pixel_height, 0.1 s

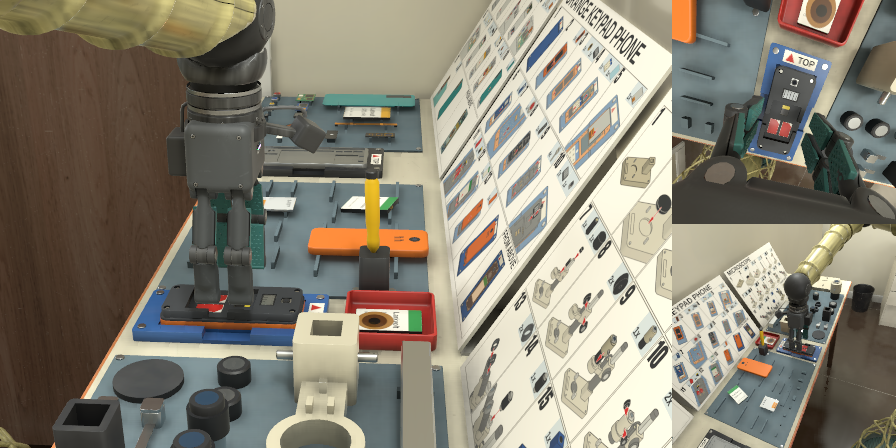R -98 351 723, -1 100 0, -8 0 -100, 62. Base. Camera 404, 0 39 92, 100 0 0

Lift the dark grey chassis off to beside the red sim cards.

R232274046500500499500 B500500500
